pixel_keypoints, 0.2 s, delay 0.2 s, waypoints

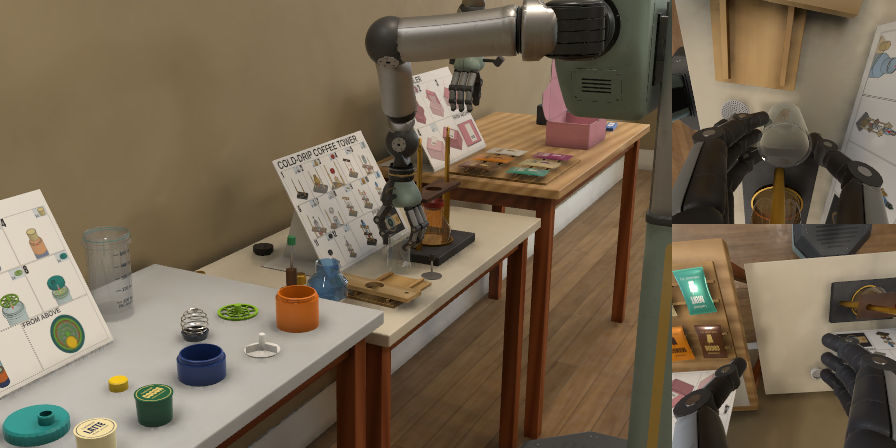R 359 -327 2486, 1 96 28, -50 25 -83, 86, tips 0 -53 145, 23 51 147, 0 51 147, -23 51 147. L 150 38 2158, 0 96 27, -86 -14 49, 51, tips 0 35 145, 23 -25 146, 0 -33 147, -23 -24 146. Base. Camera 732, -1 -96 -29

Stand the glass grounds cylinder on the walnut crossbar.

R632251500638313501622322499t500500500i500500500m500500500r500500500 L564412492552485491574491494t500486498i500507499m500514497r500504499 B500500500
